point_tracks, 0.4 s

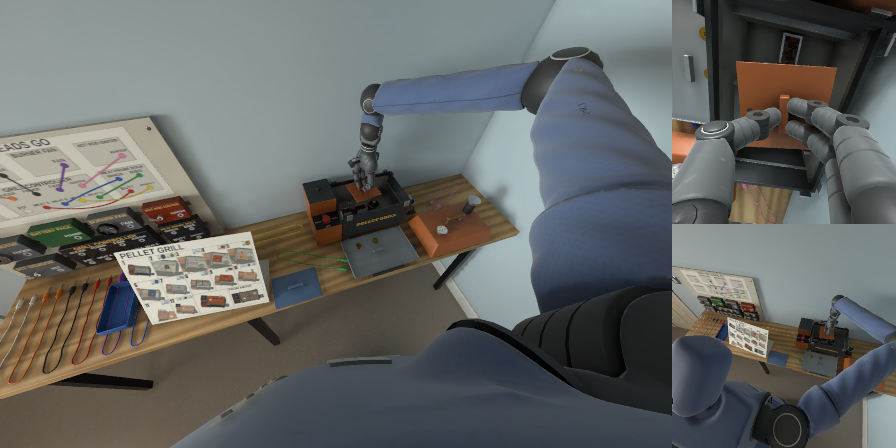R 121 -167 989, 0 62 79, -43 -71 56, 5, tips 0 -15 175, 15 13 177, -15 13 177. Base. Head -14 52. Camera 850, 0 -62 -79
0: (365.8, 161.9, 0.895)
1: (364.2, 186.5, 0.982)
2: (361.3, 182.9, 0.996)
3: (0.000, -0.015, 0.175)
4: (0.015, 0.013, 0.177)
5: (-0.015, 0.013, 0.177)
base: (0.000, 0.000, 0.000)
head: (-0.251, 0.901)

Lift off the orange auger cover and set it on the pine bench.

0: (387.9, 152.3, 0.911)
1: (384.9, 176.6, 1.001)
2: (381.0, 174.8, 1.009)
3: (0.000, 0.015, 0.159)
4: (0.015, -0.011, 0.166)
5: (-0.015, -0.011, 0.166)
base: (0.000, 0.000, -0.001)
